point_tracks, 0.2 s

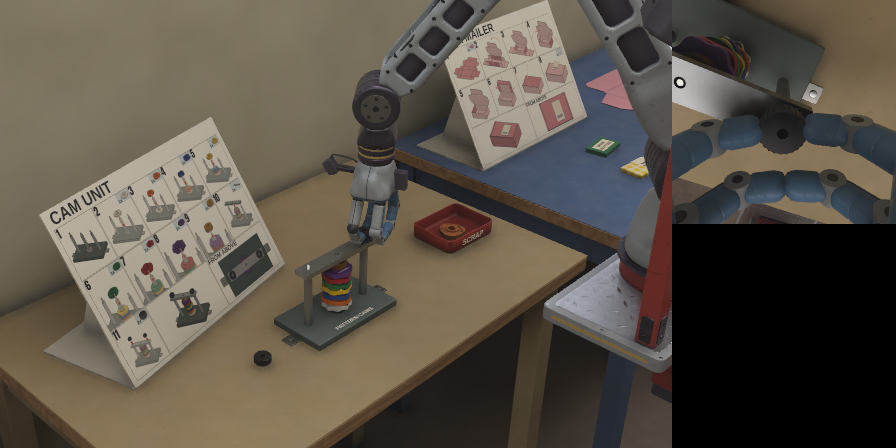R 64 25 1666, -1 87 49, 34 -46 82, 22, tips 18 -19 131, 18 18 131, -18 7 126, -18 -6 126. Base. Camera 1746, 1 -87 -49
0: (374.7, 173.9, 1.607)
1: (369.0, 243.6, 1.649)
2: (376.7, 231.9, 1.683)
3: (0.018, -0.019, 0.131)
4: (0.018, 0.018, 0.131)
5: (-0.018, 0.007, 0.126)
6: (-0.018, -0.006, 0.126)
base: (0.000, 0.000, 0.000)

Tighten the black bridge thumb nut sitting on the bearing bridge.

0: (371.7, 176.7, 1.600)
1: (363.9, 243.2, 1.652)
2: (376.1, 238.1, 1.667)
3: (0.018, -0.008, 0.125)
4: (0.018, 0.002, 0.122)
5: (-0.018, 0.003, 0.123)
6: (-0.018, -0.003, 0.123)
